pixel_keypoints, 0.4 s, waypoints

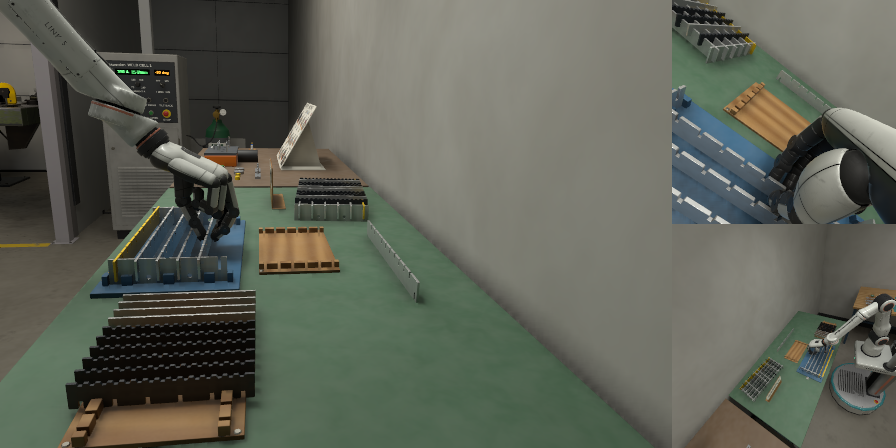R -262 14 1034, 4 96 29, 98 -9 15, 6, tips 21 53 176, 34 81 178, 9 80 177, -15 61 80, -31 60 73. Base. Camera 344, 2 -96 -26

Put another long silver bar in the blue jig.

R366418499364505498381503499t501495501i500502500m500504500r500498510l501497508 B500500500
